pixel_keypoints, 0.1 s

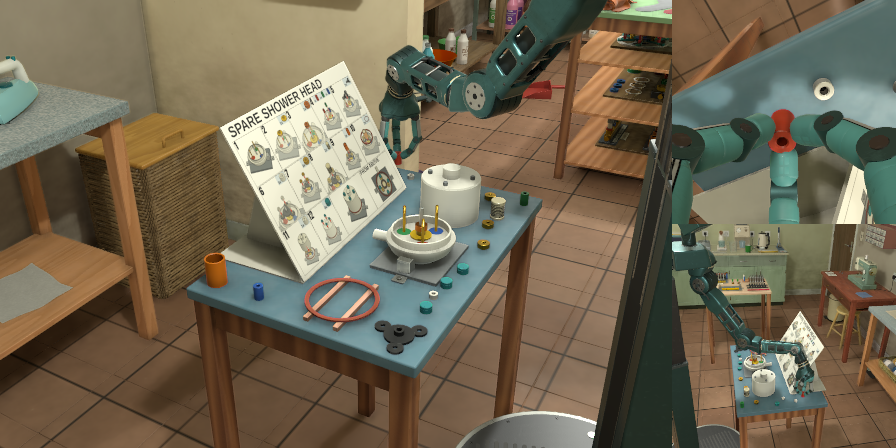R 149 -172 1768, 2 89 46, 7 46 -89, 12, tips 0 -15 152, 12 7 152, -12 7 152. Base. Camera 766, -2 -88 -48

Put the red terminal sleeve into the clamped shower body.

R575310478573382476574386482t500509496i488493493m513492493 B500500500
